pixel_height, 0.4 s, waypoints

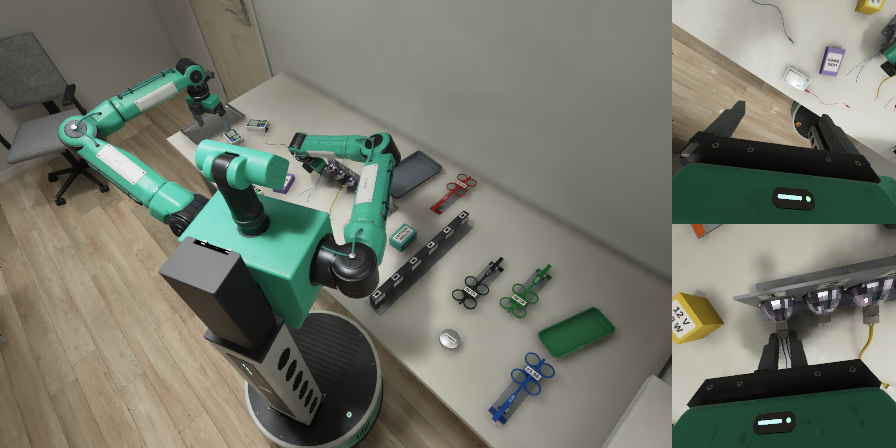R -194 1125 1167, 25 94 23, 67 0 -74, 16. L -544 838 1163, 0 100 0, 91 0 -41, 110. Camera 1170, -10 78 62, 99 13 0

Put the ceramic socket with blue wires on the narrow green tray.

R320174044500500500485 L213124331
